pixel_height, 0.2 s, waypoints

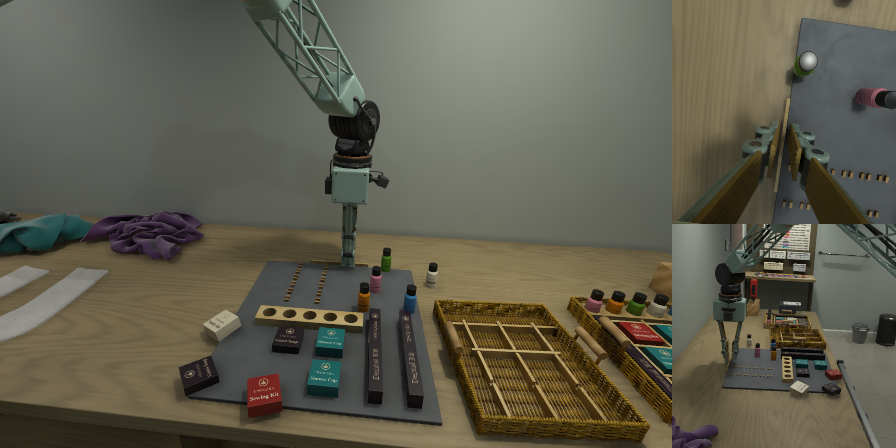R 40 409 760, 0 100 0, -11 0 -99, 14. Base. Camera 442, 1 39 92, 100 -2 0

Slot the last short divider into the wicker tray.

R347256032500499500486 B500500500
